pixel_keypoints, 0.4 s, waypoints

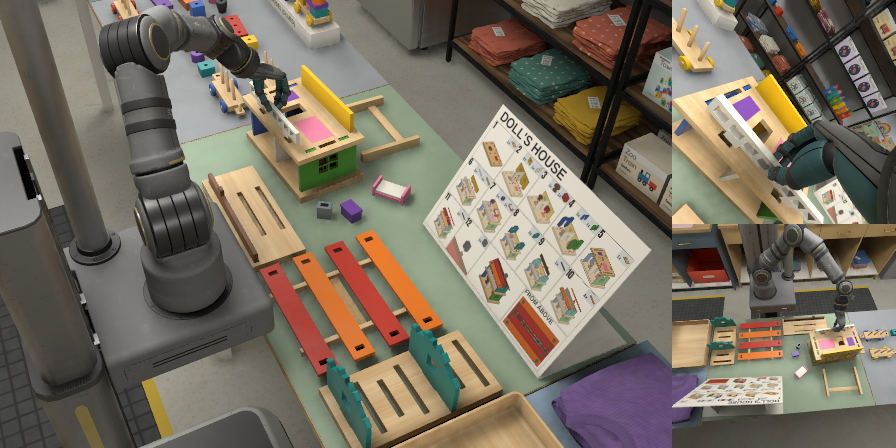R -133 -251 1584, 7 79 61, 87 -34 35, 6, tips 13 30 105, 20 48 105, 6 49 105. Base. Camera 1103, 0 -71 -70

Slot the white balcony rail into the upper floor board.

R430244503433324504441320503t502506498i500498499m500498500 B500500500
